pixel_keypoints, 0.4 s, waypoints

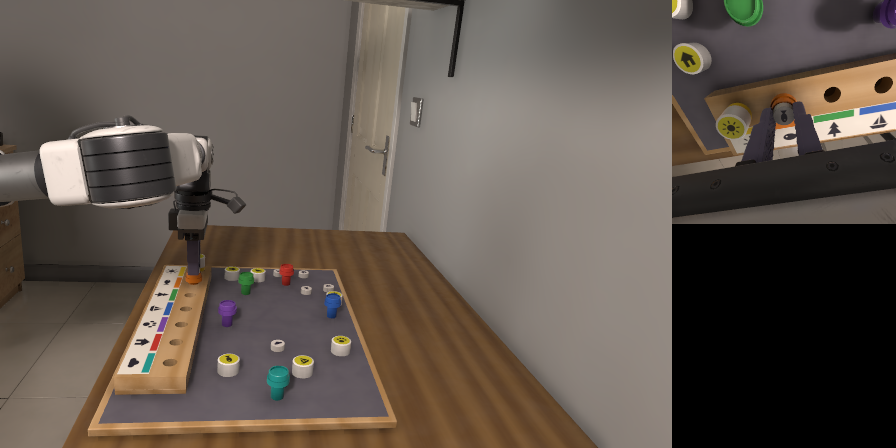R -280 83 1001, -7 96 29, 17 29 -94, 21. Base. Camera 459, 9 -96 -28

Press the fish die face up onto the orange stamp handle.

R358471500359555489358561509 B500500500
